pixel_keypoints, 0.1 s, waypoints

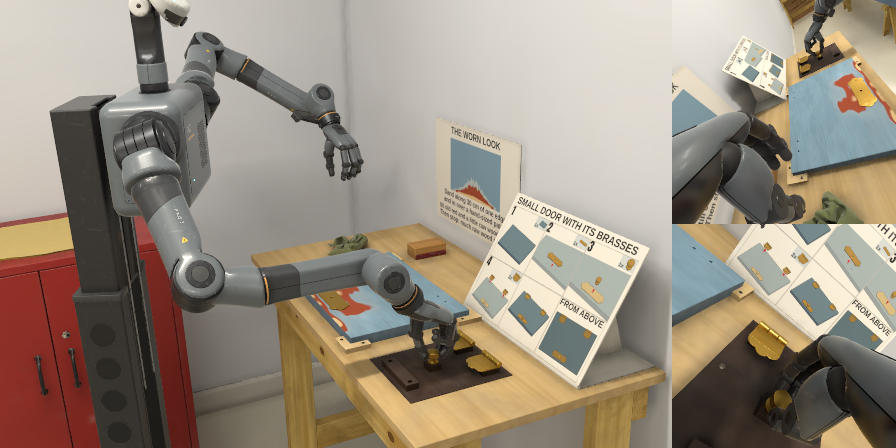R 197 259 1540, 5 94 33, 93 -17 33, 17, tips 17 31 123, 25 65 124, 6 64 124, -13 40 60. L 8 -142 2102, -1 96 28, -67 -22 71, 41, tips 17 -18 123, 26 -75 125, 6 -75 125, -15 -75 121. Camera 803, -5 -94 -33

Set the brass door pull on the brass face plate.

R592582492589664495598660491t502516495i499491497m500492497r500501498 L502359501496421499508426502t500500500i500500500m500500500r500500500
